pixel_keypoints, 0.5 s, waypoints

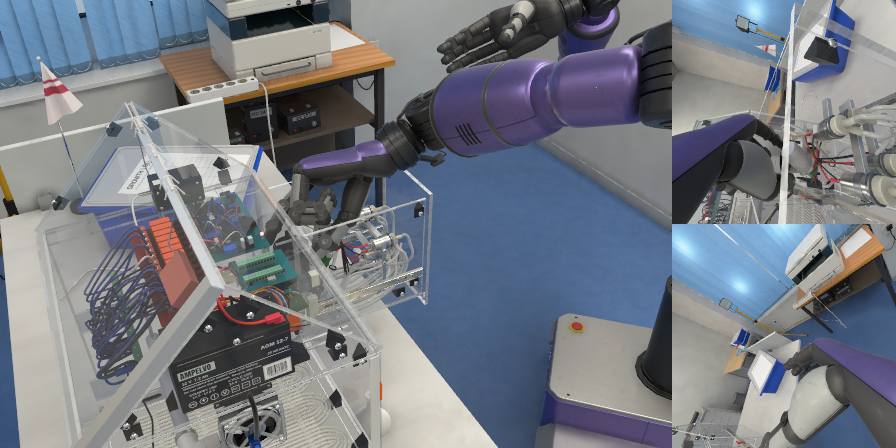R 340 -440 1631, -71 54 -45, -56 -5 83, 168, tips 26 -19 216, 37 182 218, 7 183 219, -22 184 213, -49 181 180. L -49 50 1253, -33 94 5, 90 32 -29, 24, tips 27 -72 216, 36 -174 220, 10 -71 112, -17 -66 103, -37 -66 95. Camera 1050, -4 -81 -58

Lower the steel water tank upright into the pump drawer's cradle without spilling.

R666202500666221500610241500t500500500 L505407482488503473466486475t500501500i500500500m500500500r500500499l501500501
